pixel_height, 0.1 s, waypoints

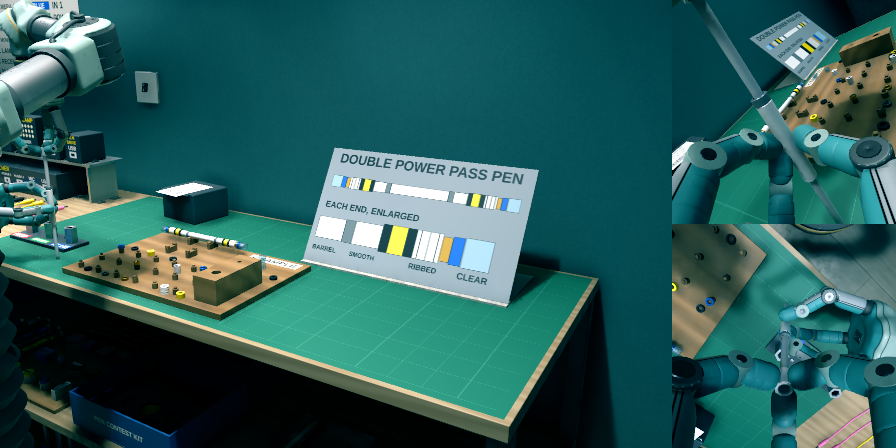R -563 229 1217, 0 100 0, -92 0 38, 7, tips 0 -12 131, 10 6 131, -10 6 131. L -569 336 1223, 100 1 2, 2 -1 -100, 5, tips 0 16 147, 6 -6 143, -5 -6 143. Base. Camera 446, 0 29 96, 100 0 0

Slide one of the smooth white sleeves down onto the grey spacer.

R046171182500501500493t500505497i494496496m505497496 L049208106501500501496t501481490i485511489m513515488 B500500500
